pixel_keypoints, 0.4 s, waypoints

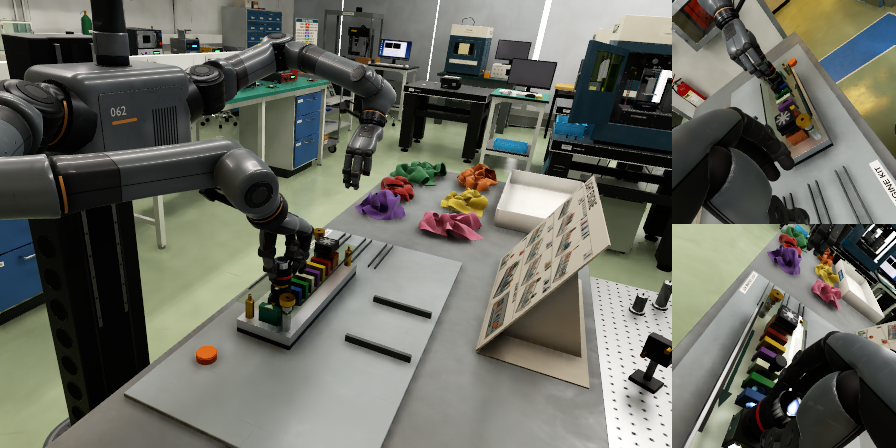R -96 78 835, -8 91 42, 56 -31 77, 29, tips 17 23 123, 26 70 124, 6 67 125, -14 43 56. L 46 -109 1145, -8 91 40, 28 -37 89, 38, tips 17 -19 123, 26 -74 124, 6 -74 125, -13 -40 67. Base. Camera 545, 7 -91 -40

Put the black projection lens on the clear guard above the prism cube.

R448476504440572510451561497t502526492i499488497m500486494r500499501 L522360500520428500515438500t500500500i501500500m500500500r500499499 B500500500
